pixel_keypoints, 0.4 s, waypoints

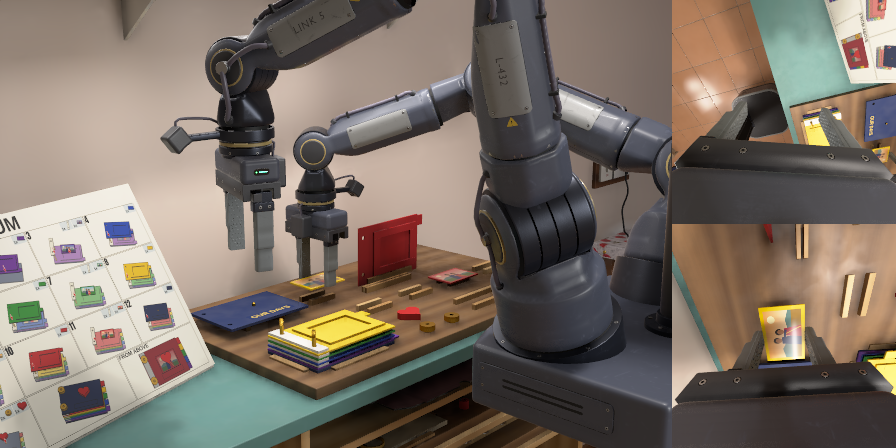R -33 90 1558, 1 97 24, 70 16 -70, 54. L -106 32 1097, 1 97 24, -40 -22 89, 96. Base. Camera 519, -2 -97 -24

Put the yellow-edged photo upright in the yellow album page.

R490466436478567436505579439 L411393500399522499430555499 B500500500
